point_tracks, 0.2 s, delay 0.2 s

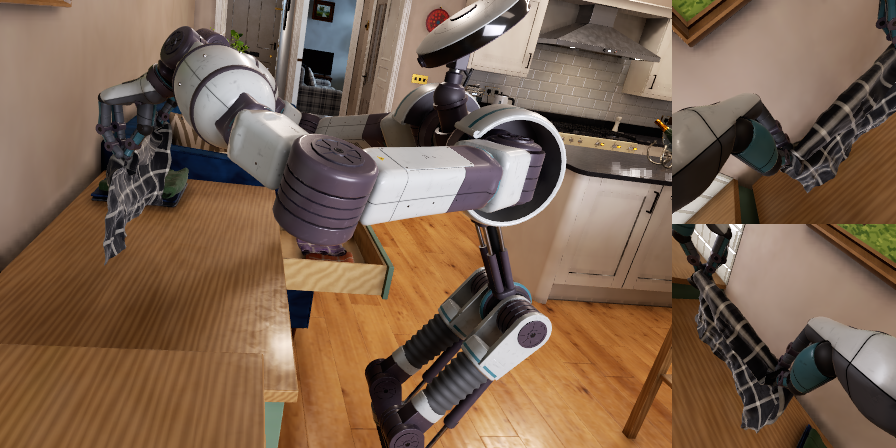R -477 -273 1305, -29 92 25, -75 -5 -66, 0, tips 21 48 153, 30 64 155, 3 60 154. L -436 -153 1007, -30 88 36, 94 33 -2, 0, tips 21 -45 152, 30 -60 154, 8 -54 151. Base. Camera 1436, 15 -92 -35
0: (162.7, 73.4, 1.274)
1: (157.3, 119.8, 1.311)
2: (149.8, 118.3, 1.298)
3: (0.021, 0.048, 0.153)
4: (0.030, 0.064, 0.155)
5: (0.003, 0.060, 0.154)
10: (129.0, 89.7, 0.964)
11: (124.6, 149.3, 1.007)
12: (115.4, 146.1, 1.007)
13: (0.021, -0.045, 0.152)
14: (0.030, -0.060, 0.154)
15: (0.008, -0.054, 0.151)
base: (0.000, 0.000, 0.000)

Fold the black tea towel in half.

0: (162.0, 69.0, 1.227)
1: (154.9, 116.7, 1.266)
2: (147.1, 115.0, 1.253)
3: (0.026, 0.085, 0.136)
4: (0.029, 0.038, 0.142)
5: (0.007, 0.050, 0.147)
10: (128.9, 86.7, 0.907)
11: (122.2, 150.0, 0.946)
12: (112.3, 146.5, 0.946)
13: (0.026, -0.078, 0.138)
14: (0.028, -0.037, 0.142)
15: (0.007, -0.049, 0.148)
